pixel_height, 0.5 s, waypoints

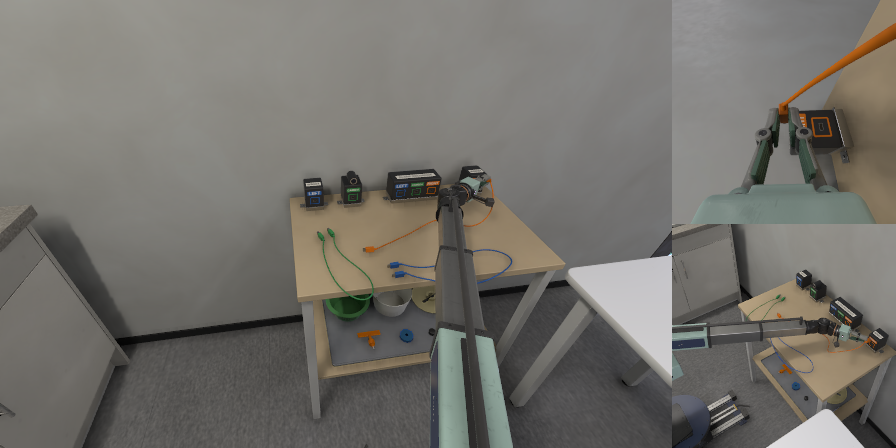R 561 600 1057, 78 0 63, 0 100 -1, 11. Base. Camera 709, 0 61 79, 100 0 0

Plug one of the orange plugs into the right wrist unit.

R479190057501500499489
